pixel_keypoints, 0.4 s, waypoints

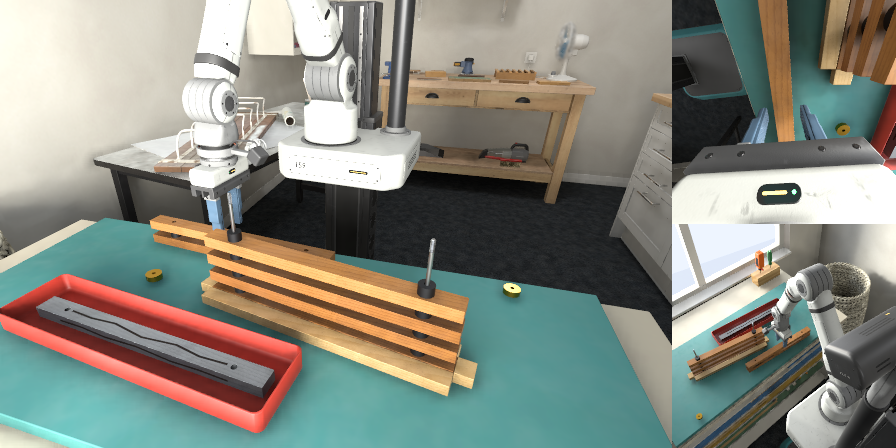R -206 -2 734, -1 89 46, -37 42 -83, 46. Base. Camera 429, 1 -89 -45

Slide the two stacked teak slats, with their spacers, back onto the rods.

R395455533412527529392551532 B500500500
